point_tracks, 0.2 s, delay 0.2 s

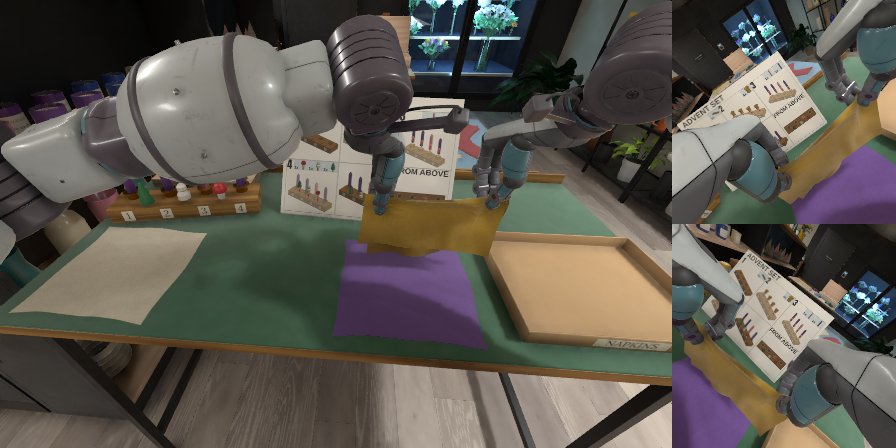R 268 -45 510, 0 80 61, -11 -60 79, 0, tips 22 52 151, 31 68 153, 6 66 153. L 80 -37 526, 0 81 59, -24 57 -79, 0, tips 21 -52 151, 29 -70 154, 7 -67 152. Base. Head 4 37. Camera 446, 0 -80 -60
0: (516.4, 127.9, 0.438)
1: (493.7, 200.1, 0.502)
2: (487.5, 193.9, 0.518)
3: (0.022, 0.052, 0.151)
4: (0.031, 0.068, 0.153)
5: (0.006, 0.066, 0.153)
10: (387.4, 136.1, 0.456)
11: (379.4, 205.4, 0.518)
12: (380.7, 199.6, 0.534)
13: (0.021, -0.052, 0.151)
14: (0.029, -0.070, 0.154)
15: (0.007, -0.067, 0.152)
base: (0.000, 0.000, 0.000)
head: (0.069, 0.647)

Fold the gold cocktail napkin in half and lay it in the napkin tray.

0: (556.6, 127.1, 0.443)
1: (528.9, 198.7, 0.507)
2: (521.7, 192.6, 0.523)
3: (0.025, 0.071, 0.143)
4: (0.030, 0.054, 0.148)
5: (0.007, 0.060, 0.150)
10: (427.4, 135.3, 0.459)
11: (414.5, 203.9, 0.523)
12: (414.8, 198.1, 0.538)
13: (0.024, -0.070, 0.144)
14: (0.029, -0.055, 0.148)
15: (0.006, -0.063, 0.151)
head: (0.070, 0.646)
